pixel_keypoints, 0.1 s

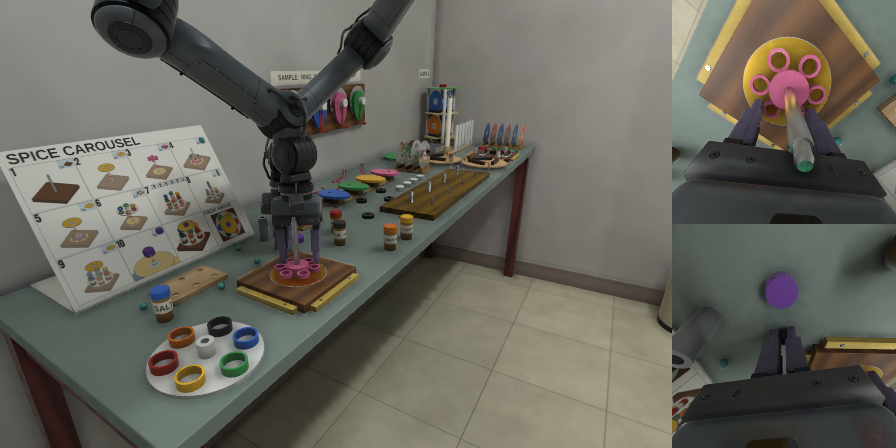R -125 49 944, -4 99 16, 94 9 -33, 12. L -75 67 817, 3 97 26, -100 0 9, 57. Base. Camera 1164, -3 -94 -35

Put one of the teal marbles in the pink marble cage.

R448455500443528498451530502 L460466501443550503484550502 B500500500
